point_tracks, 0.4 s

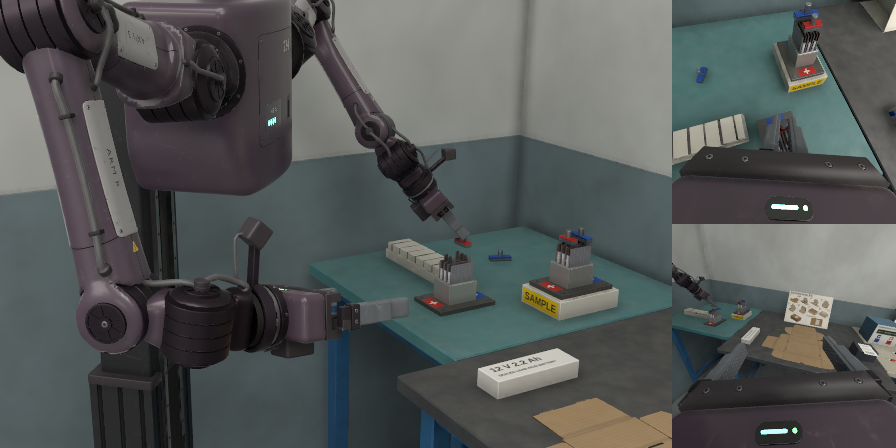R 27 87 1011, 77 -5 63, 63 3 -77, 110. L 261 16 1903, 66 69 30, 12 29 -95, 11. Base. Camera 732, 1 -96 -29
0: (270.8, 313.7, 0.935)
1: (322.8, 296.4, 1.061)
2: (400.1, 307.3, 0.961)
10: (424.1, 190.0, 1.867)
11: (462.3, 232.9, 1.888)
12: (458.6, 228.4, 1.918)
base: (0.000, 0.000, 0.000)

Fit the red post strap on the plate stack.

0: (271.0, 314.2, 0.935)
1: (323.1, 296.8, 1.061)
2: (400.4, 307.8, 0.961)
10: (411.3, 197.6, 1.860)
11: (449.0, 240.1, 1.885)
12: (446.9, 237.1, 1.904)
